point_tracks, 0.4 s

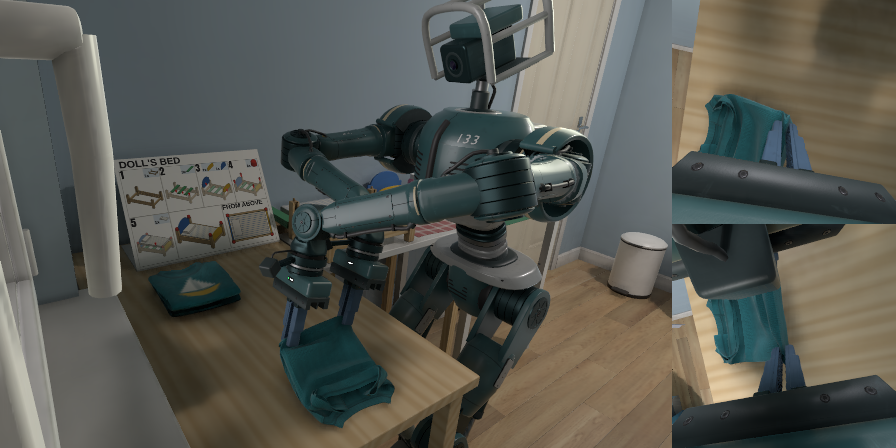R 18 179 831, -25 96 8, -60 -22 77, 6. L -80 199 762, -21 97 13, -59 -23 77, 8. Base. Camera 1312, 5 -94 -35
0: (360.5, 256.3, 0.821)
1: (348.8, 318.8, 0.821)
2: (340.4, 313.4, 0.842)
10: (303.3, 270.9, 0.747)
11: (285.7, 332.6, 0.773)
12: (293.7, 339.4, 0.752)
base: (0.000, 0.000, 0.000)

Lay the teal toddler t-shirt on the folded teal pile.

0: (365.7, 239.6, 0.800)
1: (351.9, 303.0, 0.804)
2: (343.4, 297.5, 0.823)
10: (308.2, 253.7, 0.723)
11: (287.7, 315.9, 0.754)
12: (295.9, 323.1, 0.734)
